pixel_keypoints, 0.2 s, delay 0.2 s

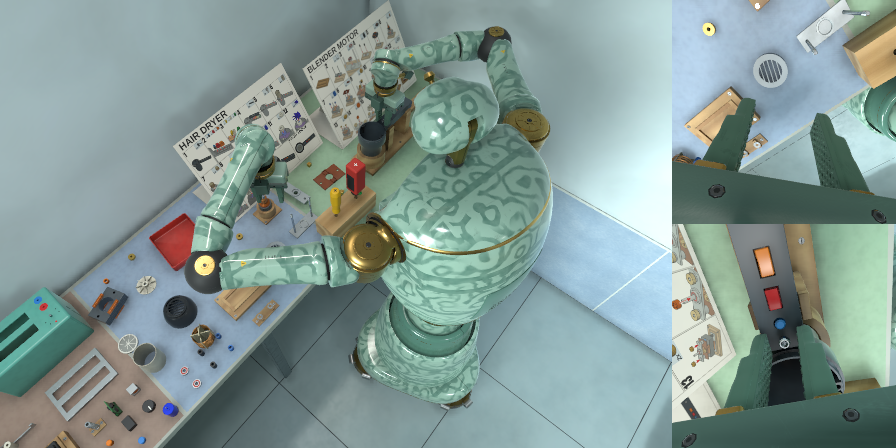R 145 -325 1432, 4 50 86, 76 55 -35, 22. L -168 -68 1185, 4 51 86, 100 1 -5, 46. Base. Camera 2029, -4 -50 -86

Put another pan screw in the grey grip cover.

R550286489 L425417500 B500500500
